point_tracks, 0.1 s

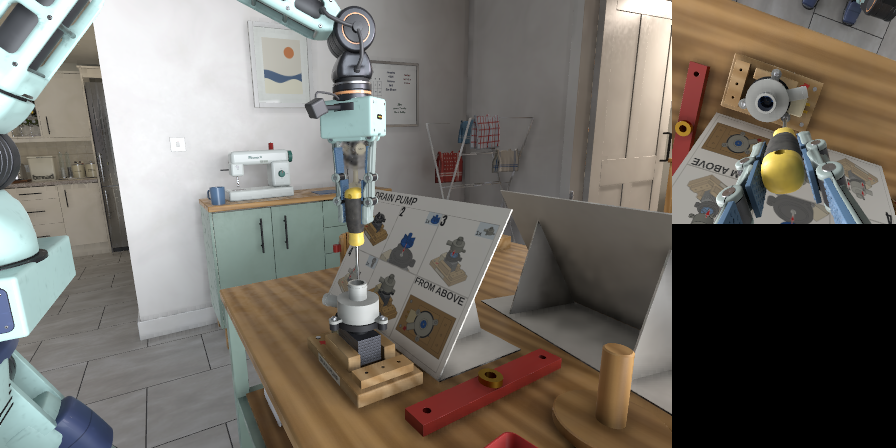R 34 -24 643, 4 98 20, -87 -7 49, 31. Base. Camera 374, -4 -98 -20
0: (352.4, 138.0, 0.619)
1: (367.9, 209.8, 0.630)
2: (341.4, 208.4, 0.656)
base: (0.000, 0.000, 0.000)

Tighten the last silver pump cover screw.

0: (353.5, 137.6, 0.619)
1: (367.8, 208.3, 0.643)
2: (343.3, 209.2, 0.643)
